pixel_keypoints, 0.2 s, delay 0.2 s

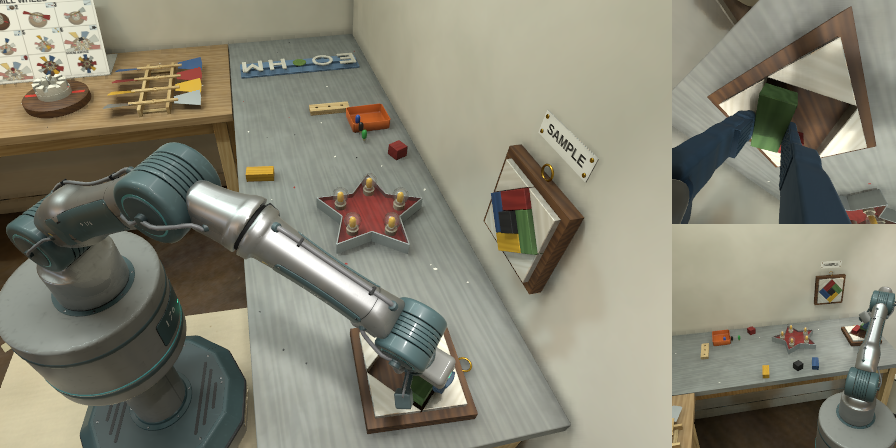R 151 263 788, 21 47 86, -80 -43 42, 36. Base. Camera 822, 0 -70 -72

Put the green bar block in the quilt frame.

R577697512592728512569706508 B500500500
